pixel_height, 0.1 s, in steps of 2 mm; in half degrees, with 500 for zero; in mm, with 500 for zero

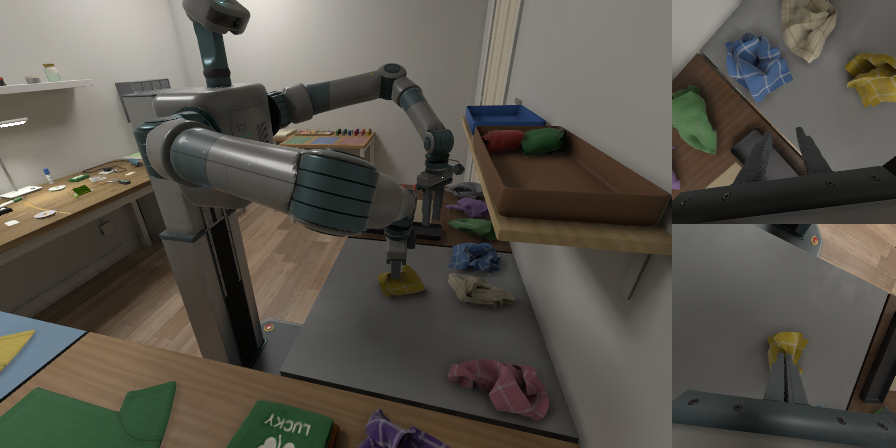R 138 545 734, 5 96 28, 17 -29 94, 2. L 292 497 959, 0 100 0, -77 0 -64, 45. Camera 1377, -2 46 89, 100 5 0

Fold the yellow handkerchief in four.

R394279410509500499498 L430218440
